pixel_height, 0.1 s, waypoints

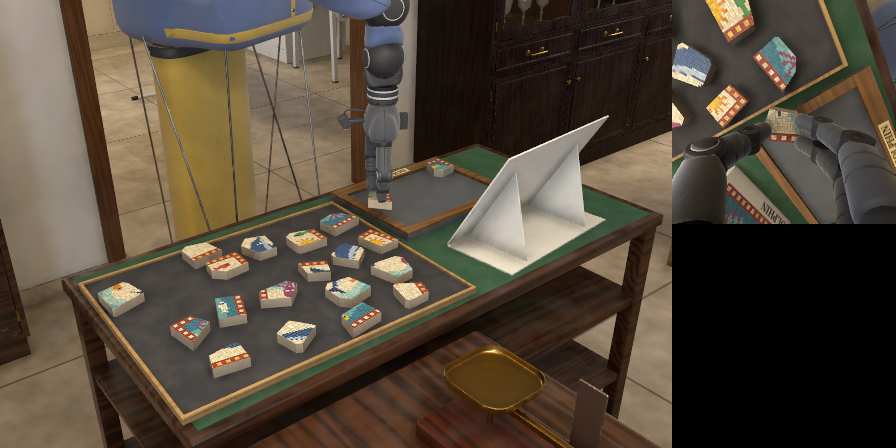R 77 618 1362, -2 100 0, -5 0 100, 28, tips 0 -27 177, 15 21 179, -15 25 179. Camera 710, -1 46 89, 100 2 0

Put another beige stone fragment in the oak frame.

R389179092500491499485t500513496i500492497m500489497
